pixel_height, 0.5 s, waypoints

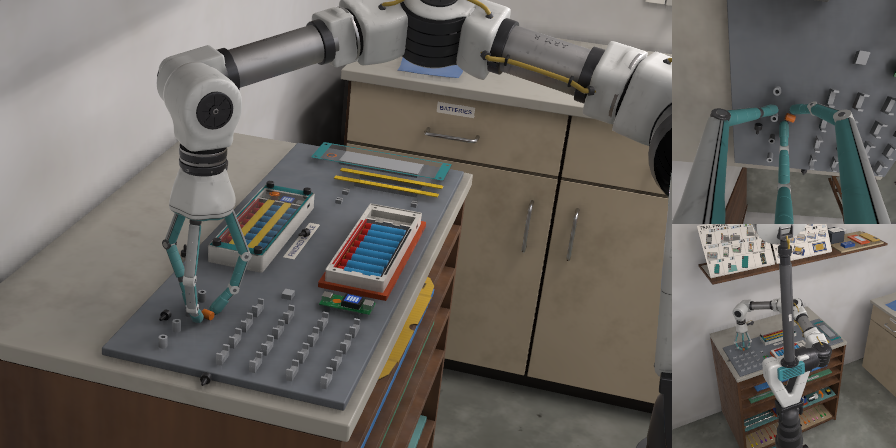R -130 733 1249, 0 100 0, 78 0 -63, 22, tips 0 -17 199, 15 9 199, -15 9 199. Base. Camera 757, 3 43 90, 100 -7 0

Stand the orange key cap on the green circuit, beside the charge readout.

R200307024500500500481t500508499i490494498m509494498 B500500500
